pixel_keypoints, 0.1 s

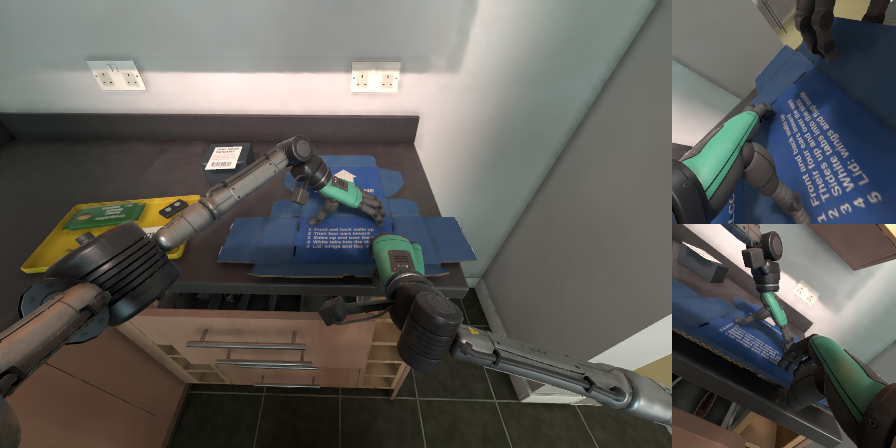R 75 78 504, -5 32 94, 2 -95 33, 31, tips 13 24 125, 21 70 125, 4 69 125, -12 70 122, -28 72 109. L 23 4 652, 1 68 73, -100 1 0, 96, tips 16 36 106, 22 -128 108, 4 -131 108, -13 -131 104, -31 -125 84. Base. Head 2 40. Camera 454, 0 -72 -69

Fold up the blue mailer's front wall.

R540566492530593504531557495t500502500i500500500m500500500l500500500 L509443498484501497531500500t499497503i500507505m500500500r500500500l500499499 B500500500 E500500
